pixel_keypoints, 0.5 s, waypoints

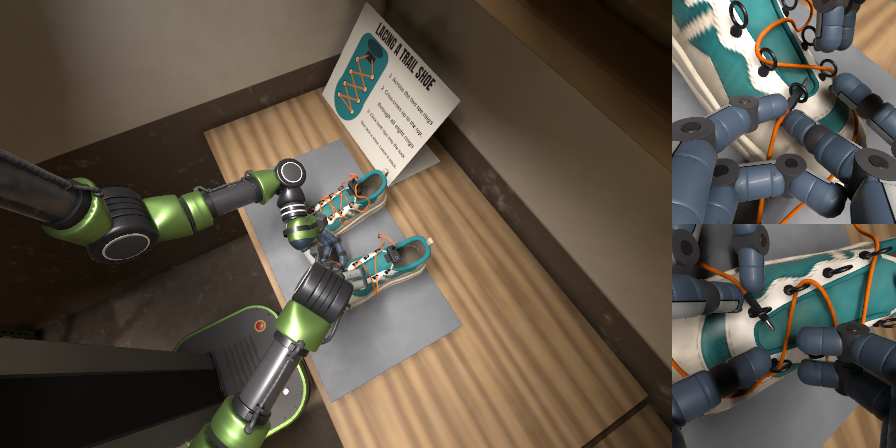R 30 128 712, 49 0 87, 83 -29 -47, 15, tips 0 -16 129, 12 16 131, -12 15 131. L 2 96 746, 67 70 25, -47 67 -58, 0, tips 0 8 145, 12 -6 145, -12 22 98. Base. Camera 800, 0 -41 -91

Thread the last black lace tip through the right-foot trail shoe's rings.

R484596500504584503520579498t500500500i500500500m500499500 L464509514499565499503555500t500499500i500502499m500500500 B500500500
